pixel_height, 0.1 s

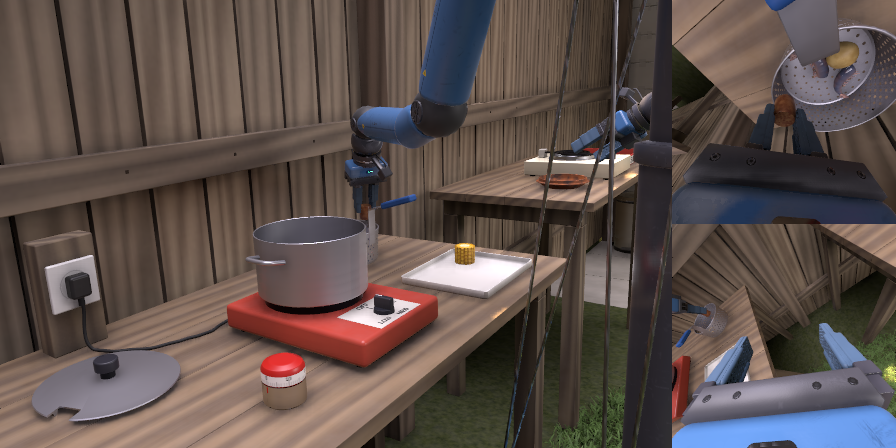R 615 190 1451, -62 57 54, 77 32 55, 94. L 56 294 1446, -5 94 34, -96 4 -27, 28. Base. Camera 423, -1 23 97, 100 6 0

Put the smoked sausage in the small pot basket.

L346205131496505501499 B500500500
